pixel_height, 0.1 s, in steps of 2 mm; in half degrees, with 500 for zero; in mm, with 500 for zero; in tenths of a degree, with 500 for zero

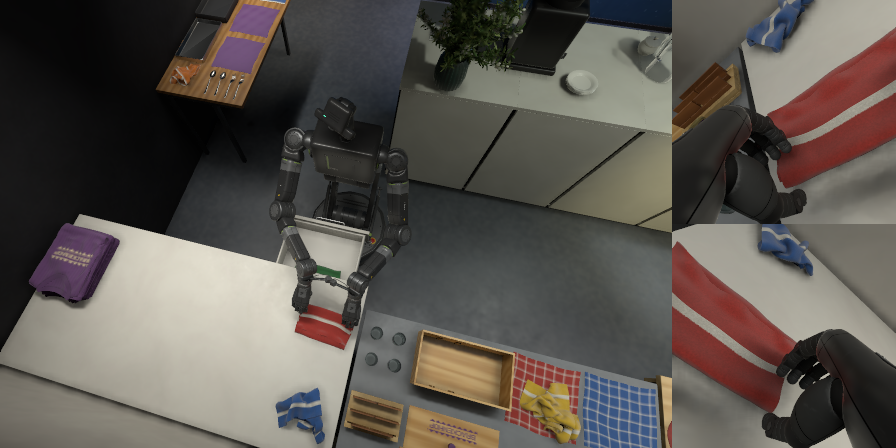R -194 1593 247, -2 100 -7, -26 -7 -96, 41, tips 15 19 124, 21 75 125, 4 75 125, -12 76 122, -27 77 109. L -8 1594 190, -1 100 -6, 26 7 96, 41, tips 15 -18 125, 21 -75 125, 4 -75 125, -13 -76 122, -27 -77 109. Base. Camera 2453, -4 93 37, 100 4 0

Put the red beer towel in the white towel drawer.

R306304422500500500499t500500500i500500500m500500500r500499499l500499500 L346317422500500500499t500500500i500500500m500500500r500500500l500500500
